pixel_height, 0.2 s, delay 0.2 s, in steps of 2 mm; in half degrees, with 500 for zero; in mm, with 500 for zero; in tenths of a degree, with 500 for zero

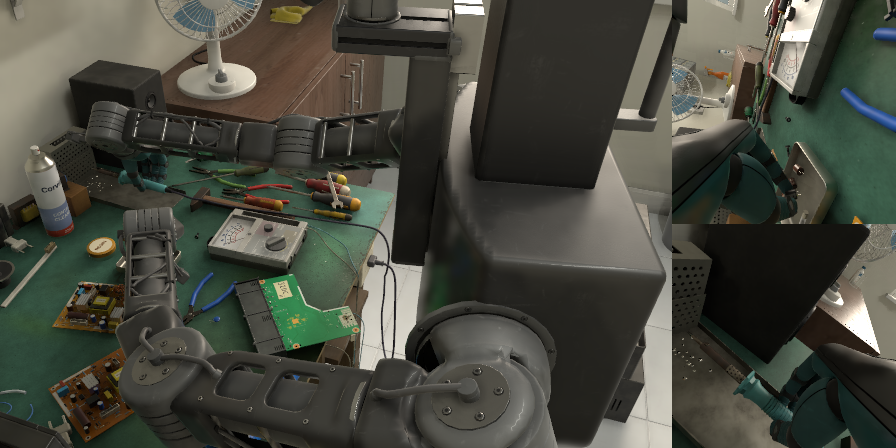R -395 751 1106, -2 100 0, 22 0 97, 10, tips 16 37 122, 20 63 125, 4 62 125, -13 60 122. L -333 756 882, -57 79 23, -37 0 -93, 0, tips 14 -37 124, 16 -56 125, 6 -44 66, -10 -37 61. Base. Camera 1538, 1 61 79, 100 -2 0

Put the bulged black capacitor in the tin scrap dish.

R145191383500500500490t500524489i500482494m500493496r500496499 L150262382500500500500t502489496i502512496m500500501r500499500 B500500500
